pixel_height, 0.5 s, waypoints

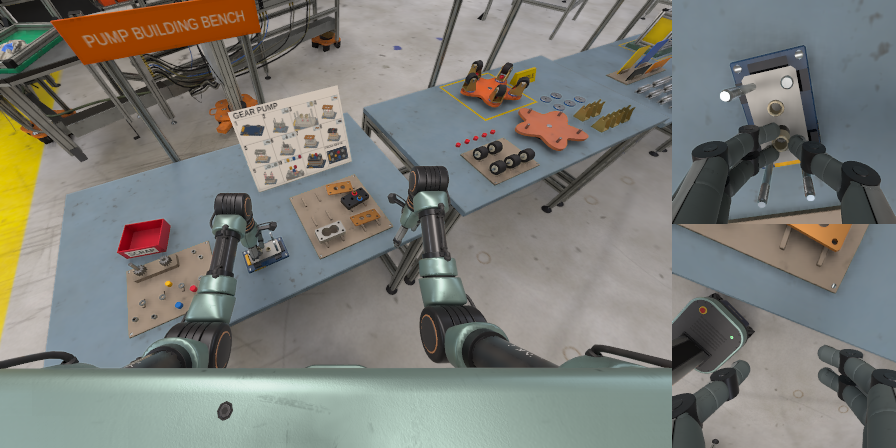R 209 655 398, 0 100 0, 63 0 78, 63, tips 0 -40 145, 12 39 147, -12 40 146. L -253 724 384, -1 100 3, 19 3 -98, 7, tips 0 12 145, 12 -12 146, -12 -12 146. Base. Head 0 56. Camera 777, 0 83 55, 100 0 0

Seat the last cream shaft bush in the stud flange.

R403233122500500500501t500500500i500501500m500500500 L257249049500500500493t500493497i500507497m500506498 B500500500 E501500
